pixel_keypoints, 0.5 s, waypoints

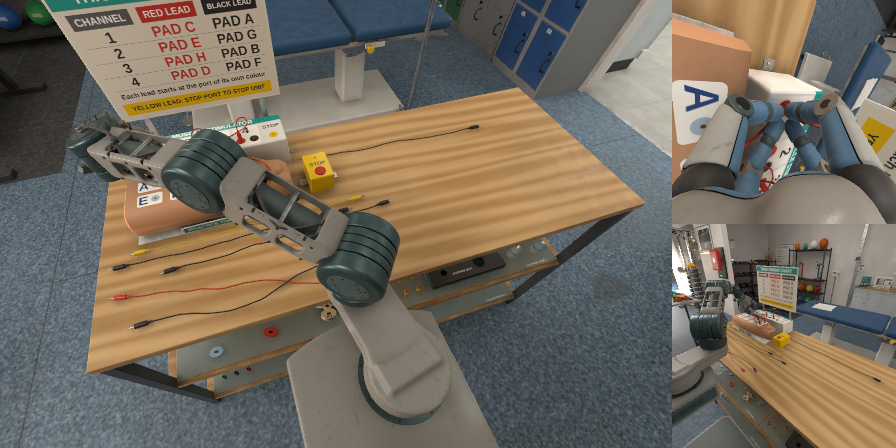R -497 -175 827, -26 -5 96, 25 -97 2, 8, tips 0 -14 155, 15 0 156, 0 14 155, -12 0 155. Base. Head -18 56. Camera 1526, 0 -56 -83

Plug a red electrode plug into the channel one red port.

R296389499310414499315387499t500488503i511500502m500512503r487500503 B500500500 E501500
